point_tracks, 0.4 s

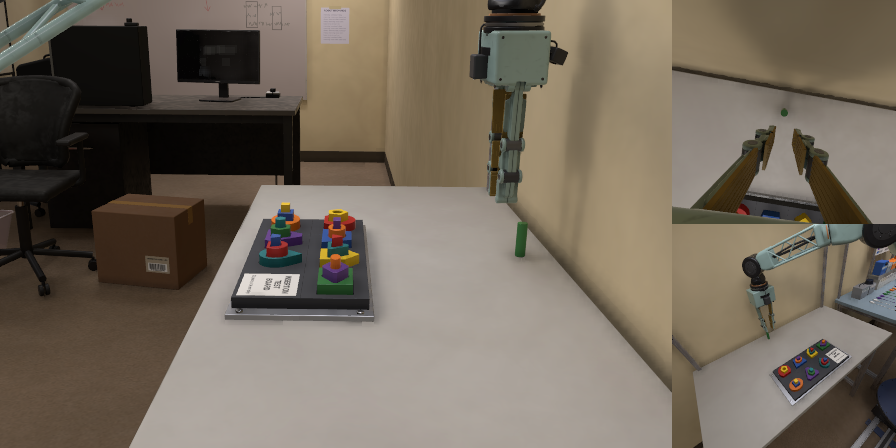R 270 -64 1092, 1 96 29, 3 29 -96, 34. Base. Camera 378, 1 -96 -29
0: (507.2, 109.0, 1.058)
1: (497.9, 179.8, 1.118)
2: (506.8, 187.6, 1.066)
base: (0.000, 0.000, 0.000)

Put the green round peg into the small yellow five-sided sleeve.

0: (526.9, 125.8, 1.066)
1: (520.6, 194.9, 1.127)
2: (526.6, 203.7, 1.076)
